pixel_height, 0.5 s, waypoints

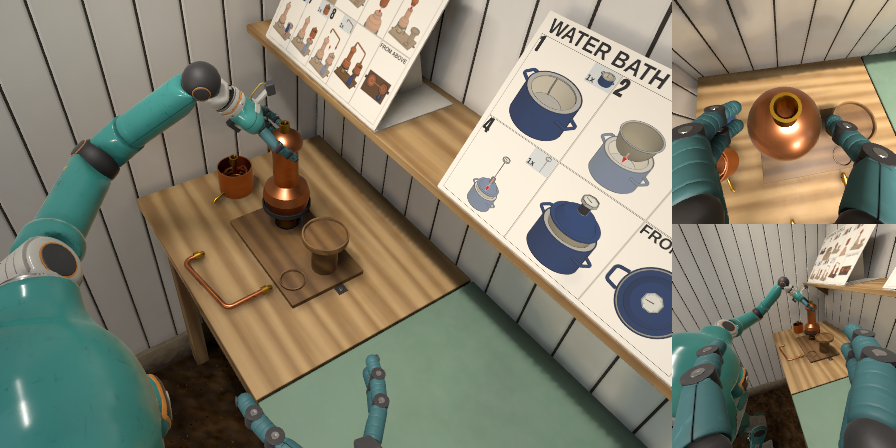R 1 551 294, -36 6 93, 93 10 35, 126, tips 0 -75 146, 12 74 147, -12 74 147. L -80 706 958, 62 74 27, 37 2 -93, 93, tips 0 55 145, 12 -54 147, -12 -54 147. Base. Camera 966, 3 71 71, 100 -5 0

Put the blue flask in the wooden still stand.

Rt500500500i500500500m500500500 L269131288500500500501t500500500i500499500m500500500 B500500500
